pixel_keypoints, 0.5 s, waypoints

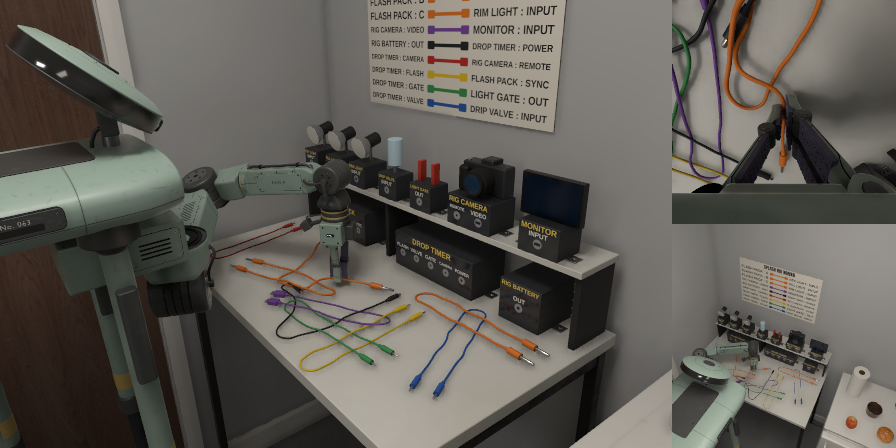R 6 122 1298, 5 93 37, 29 -37 88, 3. Base. Camera 630, -6 -93 -37

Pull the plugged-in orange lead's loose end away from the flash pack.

R499510501501580504503576499
